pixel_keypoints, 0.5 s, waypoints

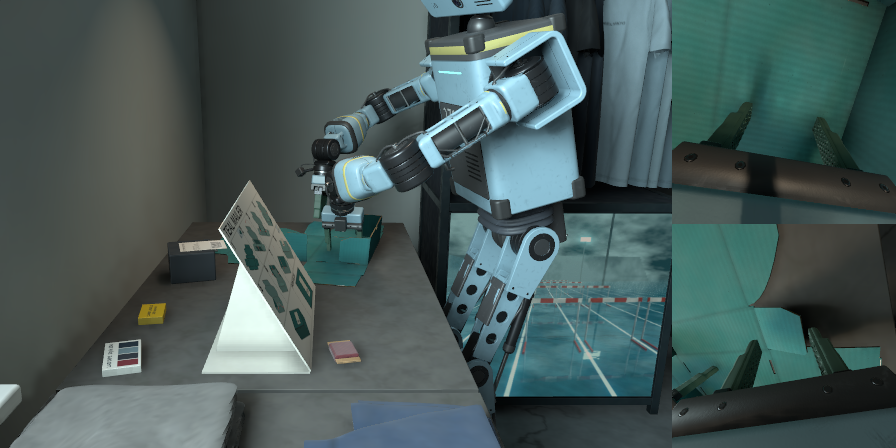R -52 -29 1986, -10 100 0, 20 2 98, 60. L 23 66 1784, 4 87 50, 98 5 -18, 76. Base. Camera 540, 1 -97 -26

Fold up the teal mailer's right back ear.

R485435503478486494483493494 L506486502526541502490538502 B500500500
